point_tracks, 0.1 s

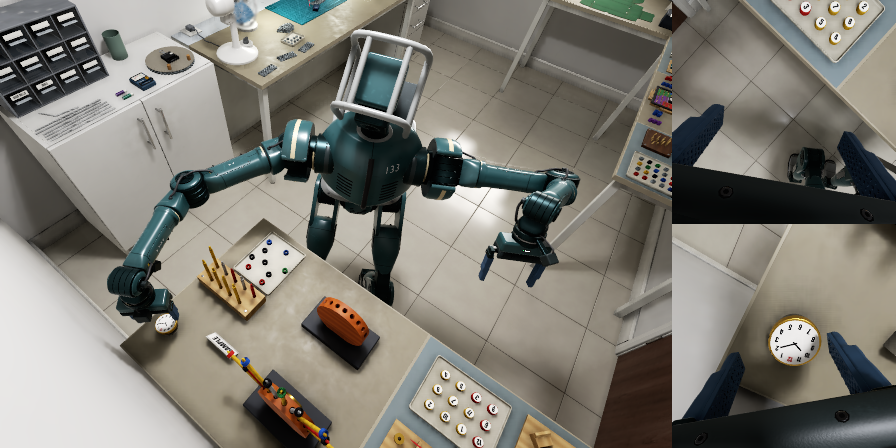R -474 247 976, -7 58 81, 99 -4 12, 80. L 427 135 918, -10 82 57, -99 -14 2, 110. Base. Camera 1036, 7 -58 -81
0: (140.7, 297.3, 0.878)
1: (136.9, 317.3, 0.970)
2: (176.5, 314.4, 0.982)
10: (524.5, 239.1, 0.850)
11: (479.7, 273.5, 0.919)
12: (531.6, 280.6, 0.917)
base: (0.000, 0.000, 0.000)

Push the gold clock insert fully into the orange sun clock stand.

0: (144.1, 299.6, 0.883)
1: (140.0, 319.2, 0.975)
2: (179.4, 316.4, 0.987)
10: (524.5, 239.1, 0.850)
11: (479.7, 273.4, 0.919)
12: (531.6, 280.6, 0.917)
